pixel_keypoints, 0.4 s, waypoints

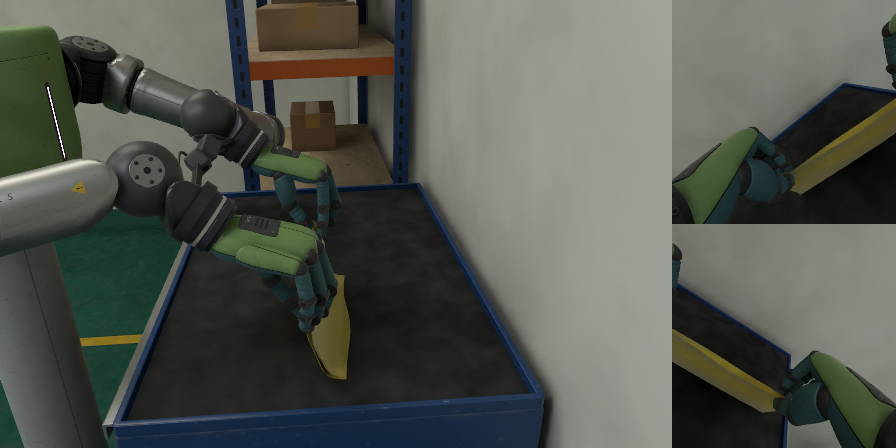R -30 94 609, 27 86 43, 96 -23 -14, 0, tips 15 39 125, 21 52 126, 4 51 125, -12 47 122, -28 49 109. L -25 7 800, 27 90 35, -96 24 15, 0, tips 15 -38 125, 21 -50 125, 4 -50 125, -12 -47 122, -28 -49 109. Camera 1388, -3 -91 -41

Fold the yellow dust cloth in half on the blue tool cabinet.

R385554542423683537439676536t501511496i499493498m500498499r500500500l500500500 L418444532444554529456548528t501490497i499505498m500501500r500499500l500500500
